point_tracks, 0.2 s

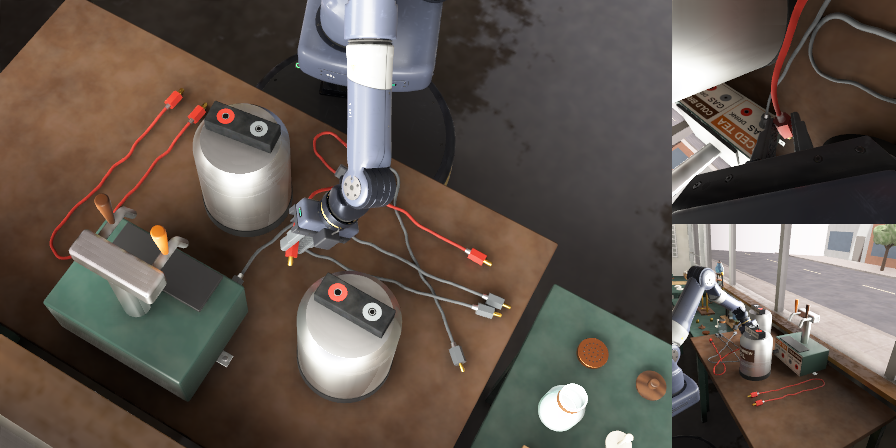R -75 37 1610, -57 44 69, 81 18 56, 22. Camera 1590, 3 -41 -91
0: (331.3, 213.8, 1.527)
1: (283.1, 241.7, 1.598)
2: (302.9, 245.6, 1.622)

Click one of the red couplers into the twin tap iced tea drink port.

0: (303.3, 221.9, 1.531)
1: (254.1, 244.8, 1.600)
2: (263.1, 249.1, 1.612)
